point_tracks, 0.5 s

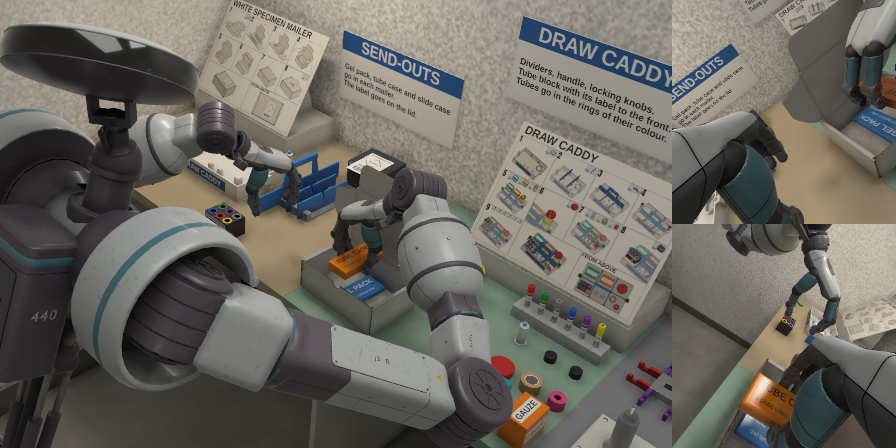R 42 69 1665, -10 81 58, -69 -47 54, 49, tips 21 22 153, 30 91 154, 6 91 154. L -142 -49 1773, -1 80 60, -83 33 -46, 67, tips 21 -14 153, 30 -102 154, 6 -102 154. Base. Camera 1963, 7 -83 -56
0: (361.1, 209.6, 1.595)
1: (366.0, 263.4, 1.646)
2: (343.2, 247.5, 1.684)
3: (0.021, 0.022, 0.153)
4: (0.030, 0.091, 0.154)
5: (0.006, 0.091, 0.154)
10: (270.7, 156.9, 1.702)
11: (256.0, 207.7, 1.753)
12: (289.0, 195.6, 1.793)
13: (0.021, -0.014, 0.153)
14: (0.030, -0.102, 0.154)
15: (0.006, -0.102, 0.154)
base: (0.000, 0.000, 0.000)

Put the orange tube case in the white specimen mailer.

0: (364.5, 216.9, 1.616)
1: (366.8, 268.1, 1.671)
2: (349.2, 255.6, 1.701)
3: (0.022, 0.037, 0.151)
4: (0.030, 0.082, 0.153)
5: (0.006, 0.086, 0.153)
10: (270.8, 156.8, 1.702)
11: (256.0, 207.8, 1.753)
12: (289.3, 195.5, 1.794)
13: (0.021, -0.013, 0.153)
14: (0.030, -0.101, 0.154)
